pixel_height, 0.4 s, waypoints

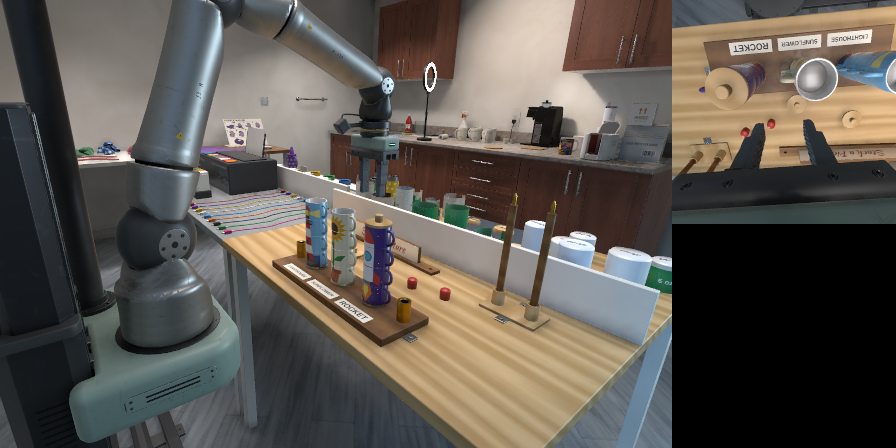R 86 192 844, 0 100 0, -59 0 80, 44. Base. Camera 455, 0 31 95, 100 -1 0

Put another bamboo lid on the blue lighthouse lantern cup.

R362199206500500500500
